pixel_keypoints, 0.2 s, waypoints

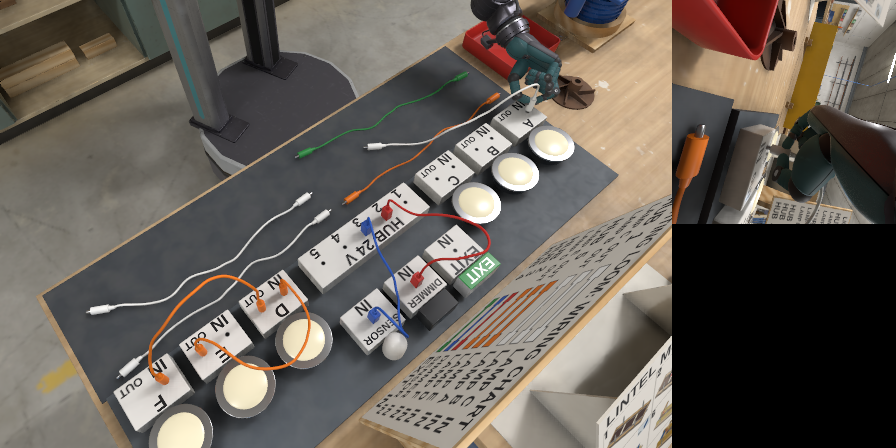R 393 -236 946, -15 99 0, 98 15 -10, 0, tips 16 36 105, 20 56 103, 7 32 70, -8 28 67, -17 29 60. Base. Camera 769, 1 -49 -87

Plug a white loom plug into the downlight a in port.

R703236501687322501700325501t503518487i503484488m500500500r499500496l502500503 B500500500
